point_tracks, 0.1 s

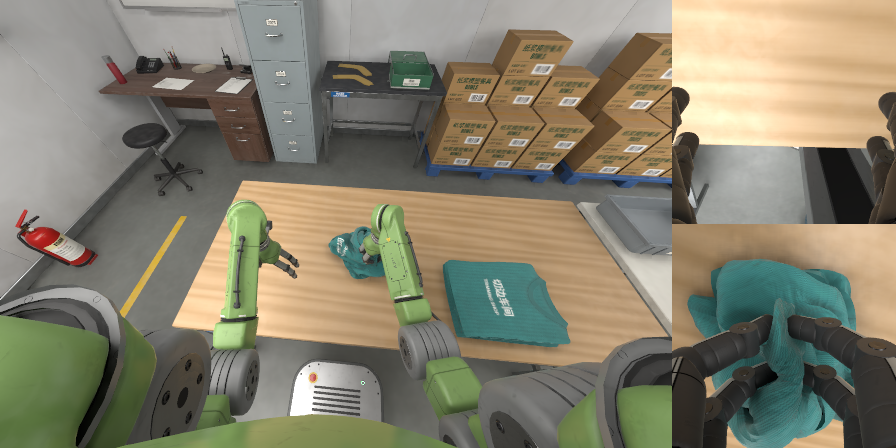R 134 118 817, -2 52 85, -97 21 -15, 3, tips 19 -11 144, 18 8 143, -18 10 144, -18 -10 144. L -202 138 706, 0 59 80, 100 7 -5, 126, tips 18 74 147, 18 -74 147, -18 -74 147, -18 74 147. Base. Head 5 53. Camera 1638, 0 -59 -80
0: (377.8, 240.5, 0.714)
1: (374.6, 254.8, 0.818)
2: (368.7, 256.2, 0.815)
3: (0.019, -0.011, 0.144)
4: (0.018, 0.008, 0.143)
5: (-0.018, 0.010, 0.144)
6: (-0.018, -0.010, 0.144)
10: (261.0, 247.6, 0.610)
11: (294.0, 268.8, 0.703)
12: (248.5, 265.1, 0.710)
13: (0.018, 0.074, 0.147)
14: (0.018, -0.074, 0.147)
15: (-0.018, -0.074, 0.147)
16: (-0.018, 0.074, 0.147)
base: (0.000, 0.000, 0.000)
head: (0.085, 0.934)

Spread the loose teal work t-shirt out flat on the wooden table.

0: (380.4, 233.2, 0.679)
1: (375.6, 247.4, 0.786)
2: (370.2, 248.7, 0.783)
3: (0.019, 0.011, 0.132)
4: (0.018, -0.022, 0.125)
5: (-0.018, -0.021, 0.125)
6: (-0.018, 0.022, 0.125)
10: (261.1, 247.6, 0.610)
11: (294.0, 268.8, 0.703)
12: (248.5, 265.1, 0.710)
